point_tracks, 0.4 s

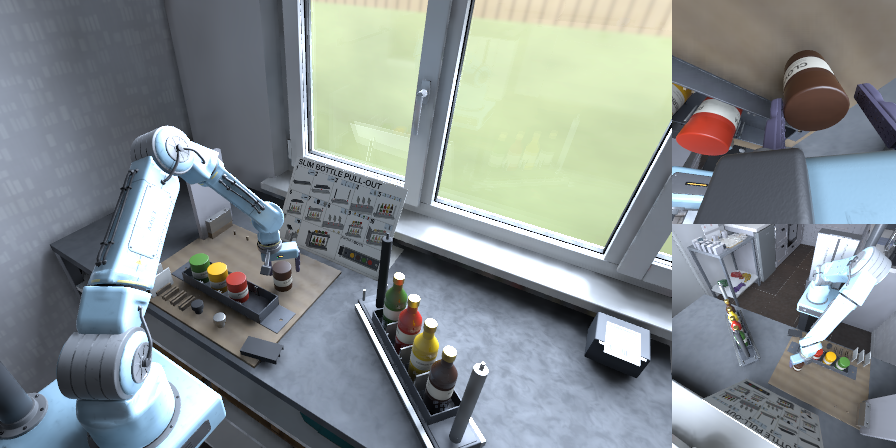R -189 139 1183, -2 81 58, 97 -12 19, 69. Base. Camera 886, 1 -81 -58
0: (268.1, 237.9, 1.113)
1: (256.2, 271.9, 1.174)
2: (286.4, 267.8, 1.191)
base: (0.000, 0.000, 0.000)

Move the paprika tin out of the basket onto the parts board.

0: (255.6, 225.2, 1.073)
1: (244.0, 261.1, 1.135)
2: (275.4, 256.9, 1.151)
